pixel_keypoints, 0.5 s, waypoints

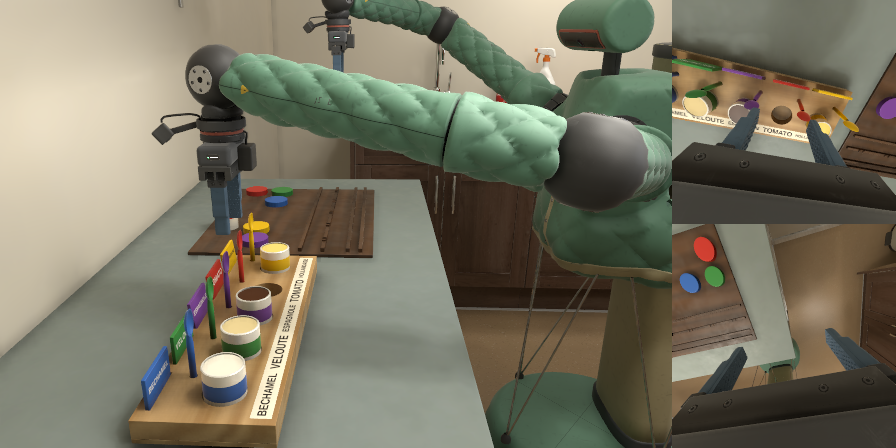R 7 -411 1555, 1 94 34, 7 -34 94, 110. L -163 -9 848, 1 94 33, 7 -33 94, 67. Base. Camera 429, -1 -94 -34

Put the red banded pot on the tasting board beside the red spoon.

R501212500 L384338699395427682383446699 B500500500
